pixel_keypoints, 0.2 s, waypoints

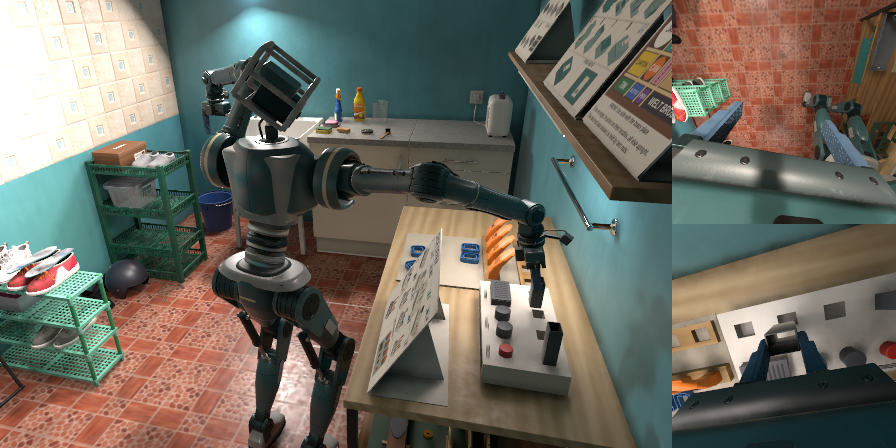R 550 159 1289, 25 90 37, -25 42 -87, 39. L -463 -364 1871, 2 90 43, 87 19 -45, 110. Base. Camera 870, -3 -90 -43

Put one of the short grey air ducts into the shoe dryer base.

R697538468699589466702604472 L380317500 B500500500
